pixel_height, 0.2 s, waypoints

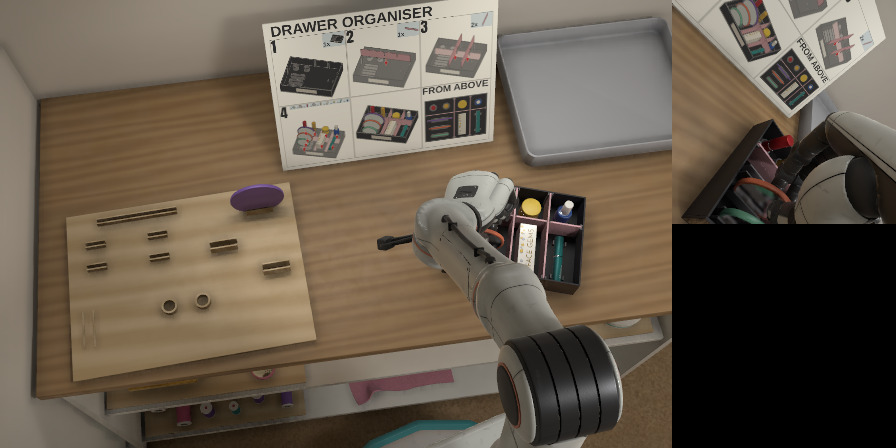R 252 1305 572, 39 92 -9, 16 3 99, 3, tips 21 55 176, 30 79 177, 6 79 175, -14 57 94, -30 56 85. Base. Camera 1391, 0 91 41, 100 1 0

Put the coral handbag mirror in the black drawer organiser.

R480231081500500500497t500507498i500496499m500497499r500500500l500500500 B500500500
